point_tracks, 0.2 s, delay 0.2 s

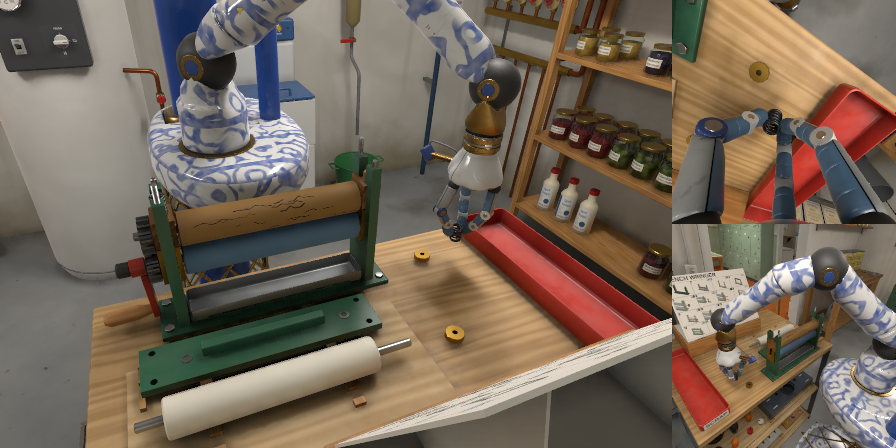R 229 2 807, -3 84 54, 92 -18 34, 8, tips 0 -30 147, 3 1 146, -3 2 147. Base. Camera 519, 2 -84 -54
0: (475.7, 163.6, 0.742)
1: (455.6, 225.7, 0.802)
2: (468.6, 222.9, 0.812)
3: (0.000, -0.030, 0.147)
4: (0.003, 0.001, 0.146)
5: (-0.003, 0.002, 0.147)
base: (0.000, 0.000, 0.000)

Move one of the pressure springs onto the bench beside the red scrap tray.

0: (473.9, 191.4, 0.772)
1: (454.7, 249.6, 0.832)
2: (468.5, 246.1, 0.842)
3: (0.000, -0.021, 0.144)
4: (-0.008, -0.005, 0.139)
5: (0.009, -0.005, 0.139)
